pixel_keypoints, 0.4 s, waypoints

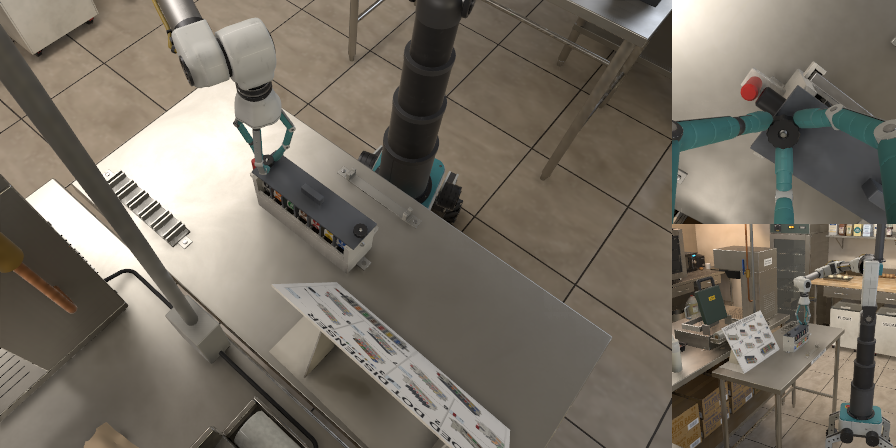R -139 -130 1060, -1 48 88, 83 50 -26, 21, tips 0 -17 199, 15 7 199, -15 9 199. Base. Camera 998, 1 -48 -88

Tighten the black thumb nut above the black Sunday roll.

R424345499426397498435408501t500518494i474485488m523484489 B500500500
